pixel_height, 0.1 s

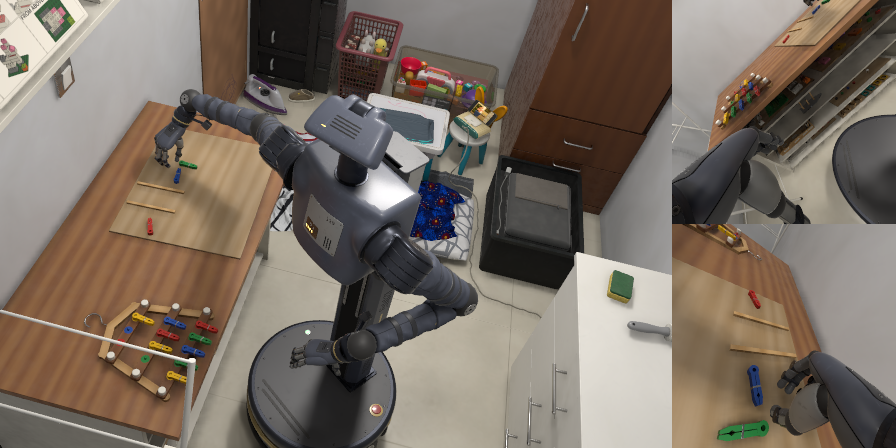R -378 1572 1625, 0 100 0, -69 0 -72, 24, tips 15 28 125, 21 67 125, 4 66 125, -11 48 116, -21 39 60. L 128 1587 898, 0 100 0, 94 0 -35, 96, tips 15 12 123, 21 -106 124, 4 -106 125, -13 -107 122, -28 -104 102. Base. Camera 1622, 8 74 66, 99 -11 0

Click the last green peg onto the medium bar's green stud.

R171161046500500500499t500500500i500500499m501501499r499501501l500500500 L316363035
